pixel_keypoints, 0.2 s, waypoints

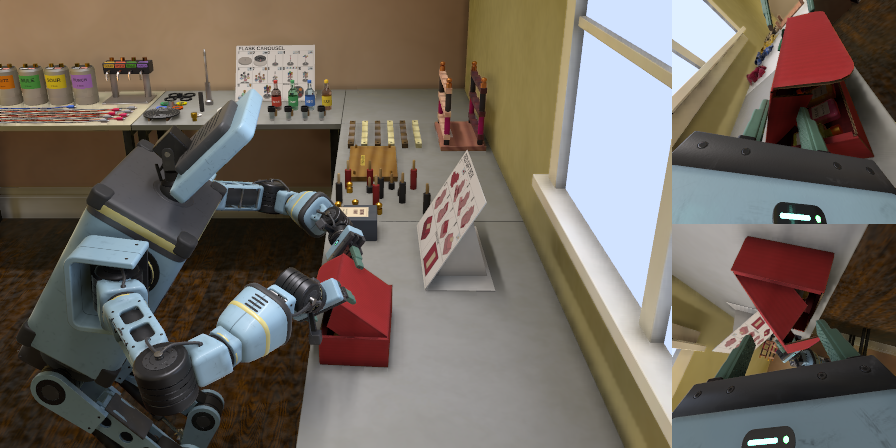R -8 186 1614, 33 27 90, -88 43 19, 86. L 45 121 1849, 21 59 -78, -55 73 40, 39. Base. Camera 1010, -2 -91 -42

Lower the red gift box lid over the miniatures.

R479588511516602510473623507 L506526500511580499522559501
